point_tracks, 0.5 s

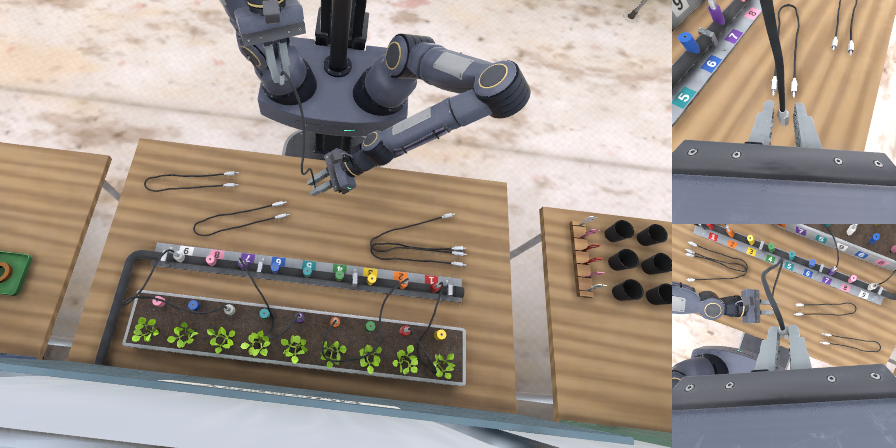R -107 -289 776, 7 66 75, -95 29 -16, 10. L -62 -105 1142, -77 40 50, -26 -91 33, 22. Base. Camera 1957, 5 -35 -94
0: (266.7, 6.3, 0.686)
1: (286.9, 70.8, 0.778)
2: (271.7, 74.4, 0.774)
10: (346.3, 166.2, 1.082)
11: (311.1, 179.5, 1.149)
12: (314.7, 192.5, 1.135)
base: (0.000, 0.000, 0.000)

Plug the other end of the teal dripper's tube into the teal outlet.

0: (266.8, 6.3, 0.686)
1: (284.5, 71.3, 0.777)
2: (274.2, 73.8, 0.774)
10: (346.3, 166.1, 1.082)
11: (312.1, 182.8, 1.145)
12: (313.8, 189.0, 1.138)
